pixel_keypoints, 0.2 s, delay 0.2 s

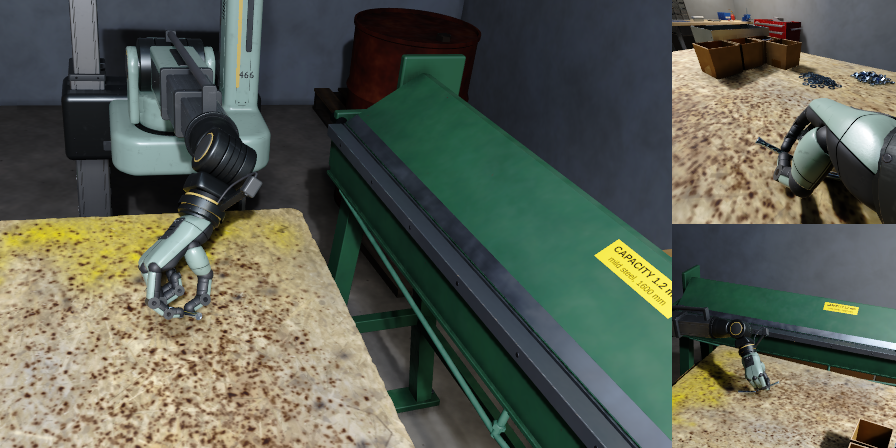R -204 127 1000, 17 98 7, -81 18 -56, 0, tips 18 37 106, 19 53 108, 7 44 63, -10 43 56. Camera 1544, 10 -86 -49

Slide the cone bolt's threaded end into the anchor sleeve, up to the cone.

R332519504357646503341653500t501504499i501497498m500500500r500499501
